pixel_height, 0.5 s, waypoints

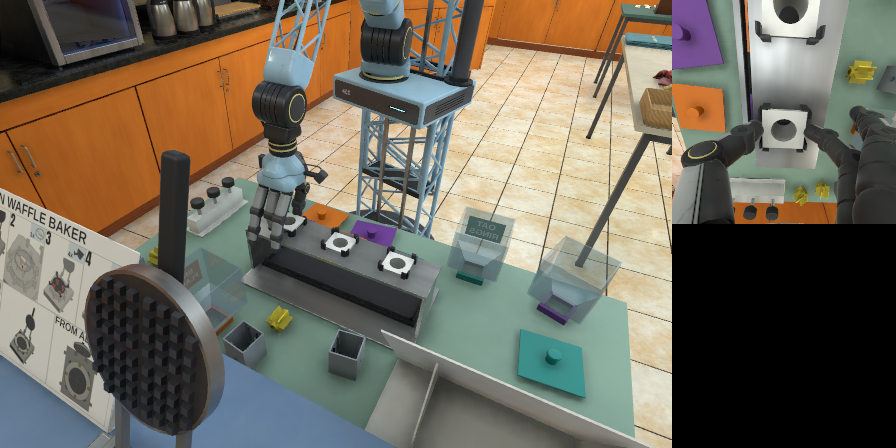R -105 568 761, 0 100 -1, -47 -1 -88, 53, tips 0 -39 176, 30 94 176, 0 37 178, -30 96 176. Camera 732, 1 61 79, 100 -2 0

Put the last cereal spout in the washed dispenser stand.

R287213177500500500506t500497500i500500500m500504500r500500500
